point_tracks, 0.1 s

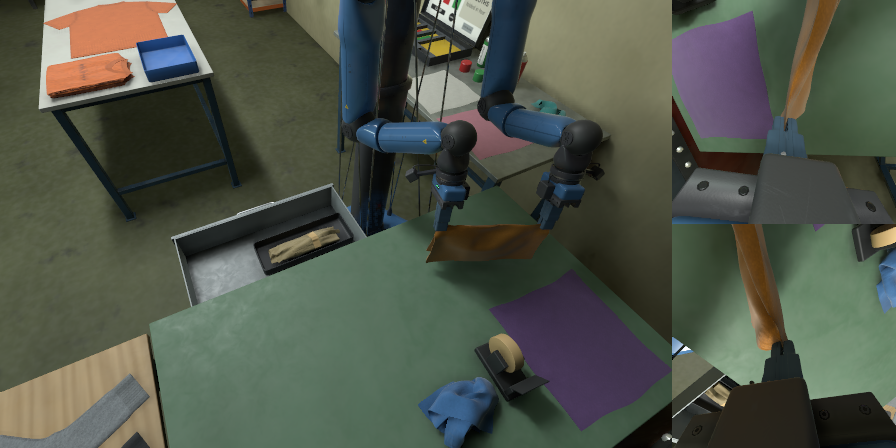R 262 3 872, -1 84 55, 5 55 -84, 2. L 531 -2 882, -1 83 55, -4 -55 83, 3. Base. Camera 1007, 2 -63 -78
0: (448.5, 180.7, 0.807)
1: (438.4, 221.7, 0.881)
2: (441.0, 226.5, 0.863)
10: (562.6, 179.4, 0.816)
11: (542.7, 219.8, 0.892)
12: (547.6, 224.8, 0.873)
base: (0.000, 0.000, 0.000)

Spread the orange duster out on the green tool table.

0: (444.0, 182.3, 0.806)
1: (433.5, 223.6, 0.879)
2: (435.3, 228.0, 0.862)
10: (561.9, 186.6, 0.804)
11: (540.9, 227.0, 0.880)
12: (545.9, 232.7, 0.858)
